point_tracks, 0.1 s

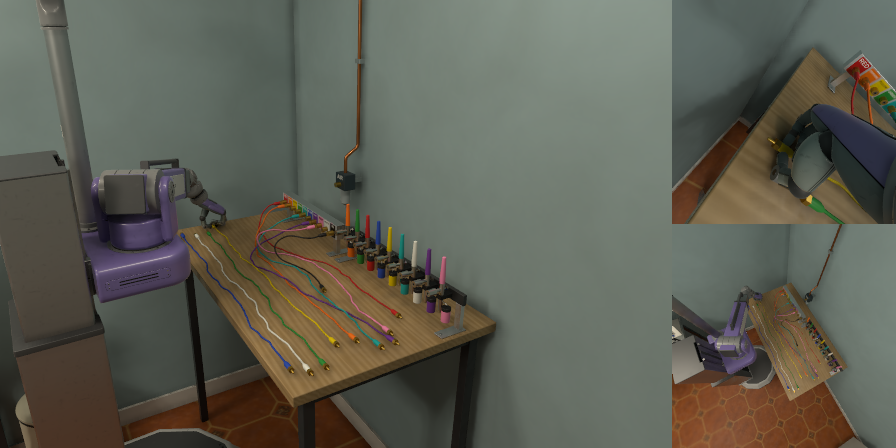R -458 20 1997, -10 94 32, 86 -8 50, 0, tips 17 34 104, 19 58 103, 6 36 87, -9 31 79, -18 32 70. Base. Camera 742, 0 -93 -36
0: (213.6, 197.7, 1.959)
1: (210.2, 228.6, 1.992)
2: (215.4, 228.1, 2.002)
3: (0.017, 0.034, 0.104)
4: (0.019, 0.058, 0.103)
5: (0.006, 0.036, 0.087)
6: (-0.009, 0.031, 0.079)
7: (-0.018, 0.032, 0.070)
base: (0.000, 0.000, 0.000)

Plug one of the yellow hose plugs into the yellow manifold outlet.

0: (213.4, 198.4, 1.960)
1: (209.9, 229.2, 1.993)
2: (215.1, 228.8, 2.003)
3: (0.020, 0.052, 0.092)
4: (0.023, 0.043, 0.093)
5: (0.006, 0.034, 0.083)
6: (-0.009, 0.030, 0.075)
7: (-0.017, 0.031, 0.066)
